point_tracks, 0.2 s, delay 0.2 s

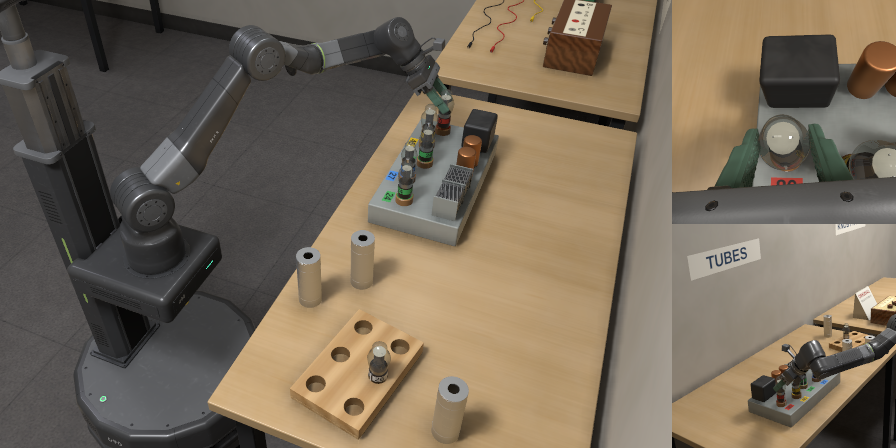R 287 -316 1683, 64 69 34, -32 63 -71, 44. Base. Camera 1029, -1 -75 -66
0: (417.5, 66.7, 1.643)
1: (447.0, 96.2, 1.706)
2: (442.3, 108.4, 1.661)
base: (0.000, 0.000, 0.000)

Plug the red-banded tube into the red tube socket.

0: (417.8, 71.8, 1.653)
1: (446.4, 102.3, 1.713)
2: (442.4, 112.5, 1.675)
